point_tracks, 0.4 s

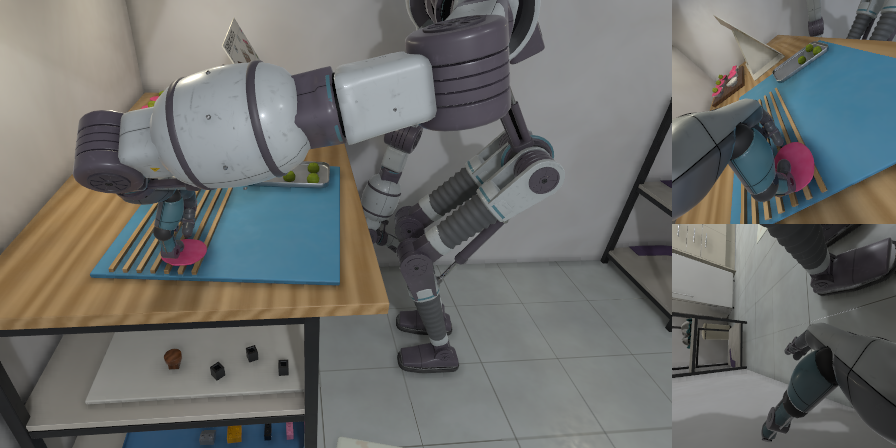R 366 69 1908, 83 -28 49, 42 89 -20, 119, tips 21 -14 152, 30 130 154, 6 130 155. L -272 34 789, -3 84 54, -1 54 -84, 15, tips 24 -33 133, 26 -83 136, 9 -54 93. Base. Camera 1306, 3 -84 -54
0: (399.6, 248.0, 1.850)
1: (413.5, 224.7, 1.922)
2: (428.4, 253.9, 1.894)
3: (0.021, -0.014, 0.152)
4: (0.030, 0.130, 0.154)
5: (0.006, 0.130, 0.155)
10: (169.5, 181.7, 0.724)
11: (177.7, 248.2, 0.774)
12: (183.6, 236.8, 0.804)
13: (0.024, -0.033, 0.133)
14: (0.026, -0.083, 0.136)
15: (0.009, -0.054, 0.093)
base: (0.000, 0.000, 0.000)

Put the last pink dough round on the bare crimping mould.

0: (399.6, 247.9, 1.850)
1: (413.5, 224.7, 1.922)
2: (428.4, 253.9, 1.894)
10: (170.4, 186.5, 0.729)
11: (178.9, 251.4, 0.781)
12: (183.7, 241.8, 0.806)
13: (0.024, -0.038, 0.133)
14: (0.026, -0.078, 0.135)
